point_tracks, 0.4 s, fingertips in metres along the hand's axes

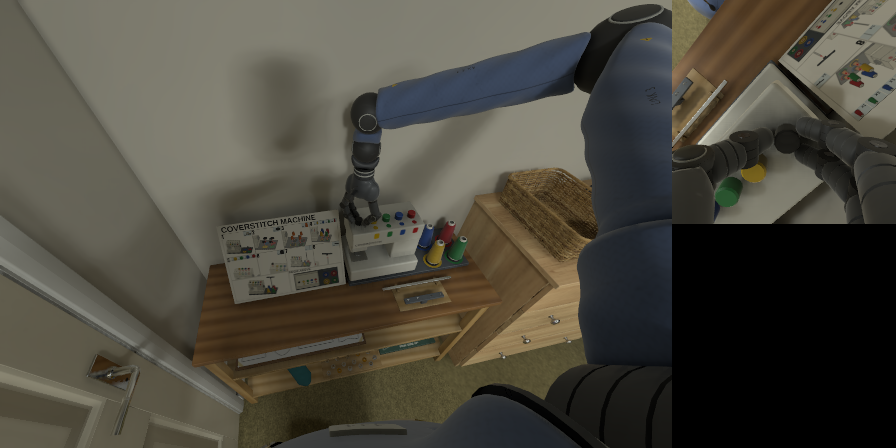R 81 -17 858, 0 70 71, -78 -44 44, 21, tips 0 -22 176, 15 21 177, -15 22 177. Base. Camera 876, 0 -70 -71
0: (361.3, 189.8, 0.773)
1: (363.8, 220.5, 0.849)
2: (353.7, 215.3, 0.867)
3 thumb: (0.000, -0.022, 0.176)
4 index: (0.015, 0.021, 0.177)
5 middle: (-0.015, 0.022, 0.177)
base: (0.000, 0.000, 0.000)

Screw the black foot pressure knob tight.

0: (361.4, 189.2, 0.773)
1: (364.7, 216.9, 0.860)
2: (352.6, 217.6, 0.858)
4 index: (0.015, 0.022, 0.178)
5 middle: (-0.015, 0.022, 0.178)
